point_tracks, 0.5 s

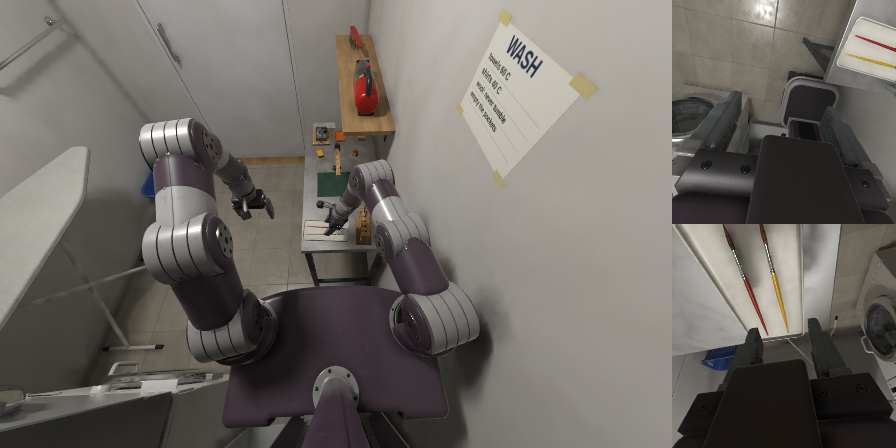R -38 14 998, -41 45 79, -1 87 -49, 54. L -289 -33 830, 0 50 87, 100 -3 2, 94. Camera 953, 0 -50 -87
0: (338.0, 213.1, 0.902)
1: (326.8, 219.0, 1.016)
2: (326.3, 233.6, 0.979)
10: (245.7, 194.2, 0.726)
11: (272.3, 213.5, 0.831)
12: (241.4, 214.4, 0.829)

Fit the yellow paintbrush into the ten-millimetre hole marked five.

0: (338.2, 215.2, 0.916)
1: (326.7, 222.5, 1.024)
2: (326.4, 232.7, 0.999)
